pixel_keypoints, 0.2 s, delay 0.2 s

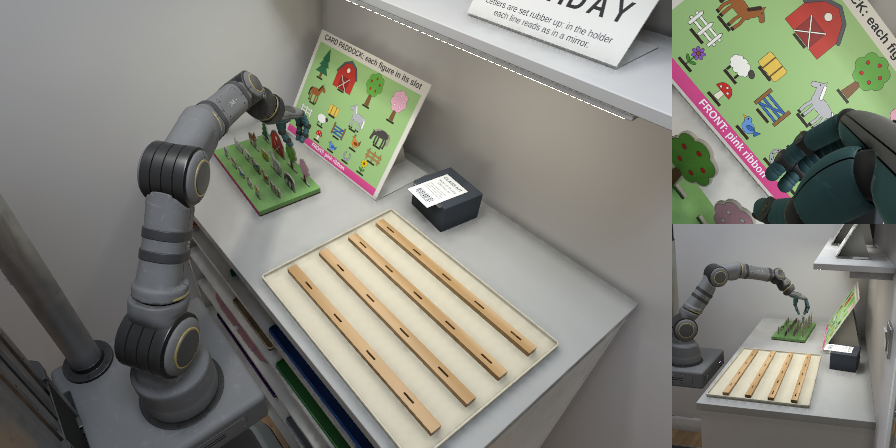R -98 -201 1140, 10 68 72, 73 -55 41, 15, tips 12 26 105, 18 53 106, 4 54 106. Base. Camera 769, -1 -73 -68

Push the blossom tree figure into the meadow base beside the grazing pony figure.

R430292500434366497446352503t500500500i500500500m500500500 B500500500
